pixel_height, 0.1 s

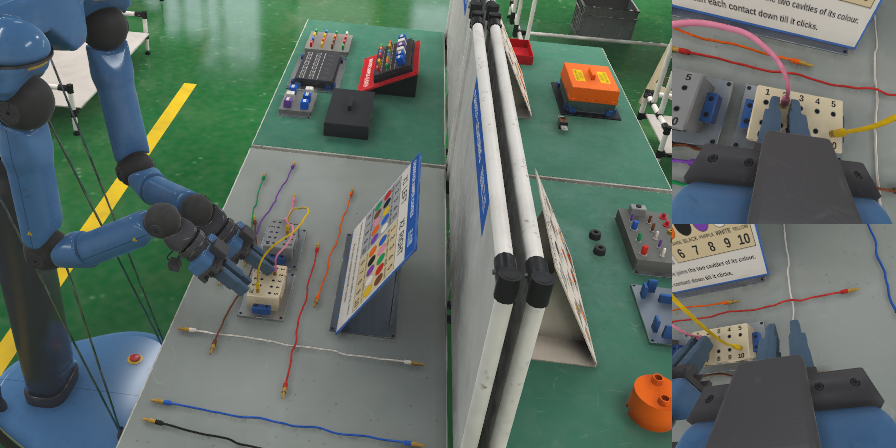R -143 1041 1279, 75 66 -8, -11 0 -99, 16. L -98 1117 1447, 76 64 -8, -10 0 -99, 12. Base. Camera 1189, 3 56 83, 100 -6 0

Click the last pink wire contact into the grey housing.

R242284147 L258257097501501500500 B500500500
